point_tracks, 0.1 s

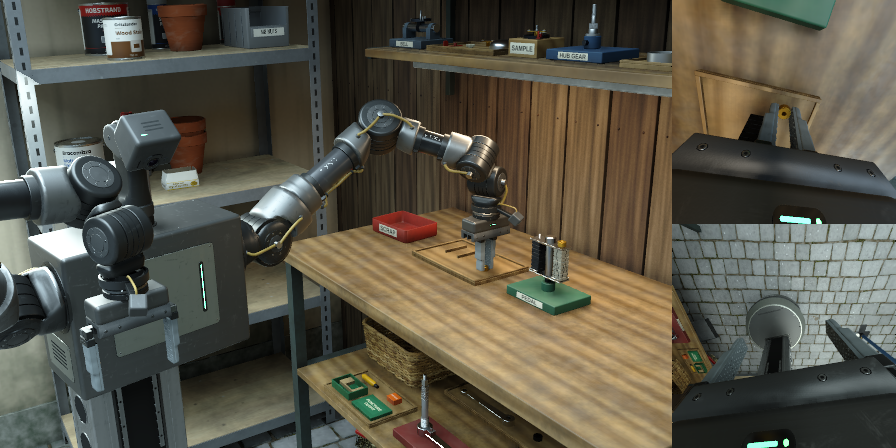R -297 214 1090, 4 95 30, -76 23 -61, 110. L 358 97 1761, 4 95 31, -87 18 -46, 16. Base. Camera 679, -4 -95 -30
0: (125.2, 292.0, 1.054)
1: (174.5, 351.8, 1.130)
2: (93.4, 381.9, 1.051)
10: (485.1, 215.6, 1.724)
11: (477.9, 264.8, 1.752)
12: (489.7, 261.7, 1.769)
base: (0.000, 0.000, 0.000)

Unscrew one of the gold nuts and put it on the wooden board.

0: (125.0, 292.1, 1.053)
1: (174.2, 352.0, 1.129)
2: (93.2, 382.1, 1.050)
10: (484.6, 220.7, 1.727)
11: (480.2, 268.9, 1.760)
12: (486.7, 267.2, 1.769)
